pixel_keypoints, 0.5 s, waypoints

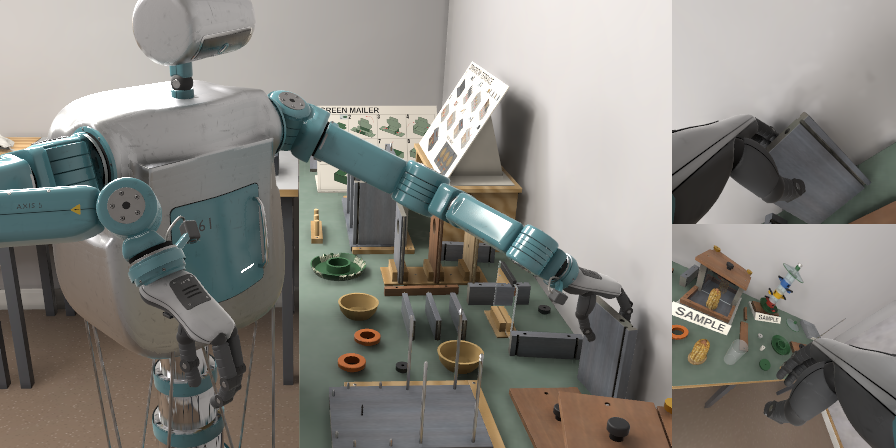R -149 188 850, -2 93 36, 77 24 -60, 35, tips 15 21 125, 22 72 125, 4 72 125. L 487 191 1315, 25 88 39, -95 30 -7, 41, tips 15 -19 125, 21 -75 125, 4 -75 125. Base. Camera 788, 2 -93 -36

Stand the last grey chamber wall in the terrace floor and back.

R368599500359724498388749501t500500500i500500500m500500500 L759571500756661501777649500t500490500i500510500m500510500 B500501500
